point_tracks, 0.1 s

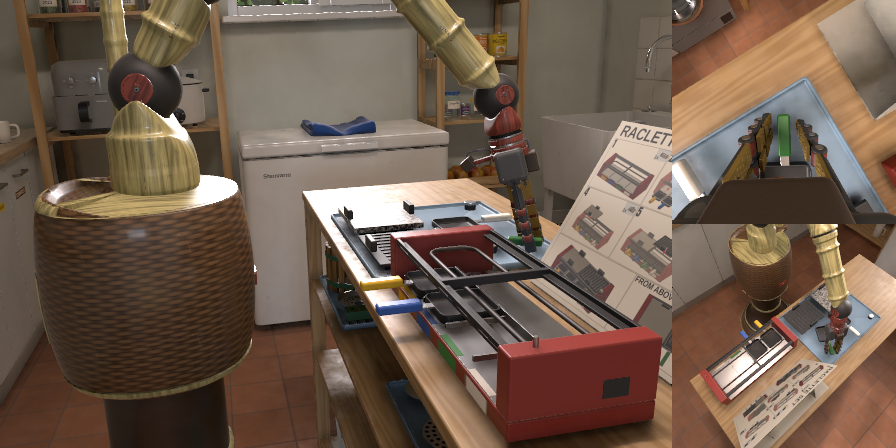R 371 26 1214, 28 94 19, -31 28 -91, 39. Camera 408, -4 -96 -28
0: (514.4, 177.0, 1.191)
1: (529.0, 232.2, 1.241)
2: (528.0, 241.4, 1.187)

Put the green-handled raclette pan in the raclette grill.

0: (514.2, 178.2, 1.192)
1: (528.5, 236.4, 1.224)
2: (528.2, 239.5, 1.206)
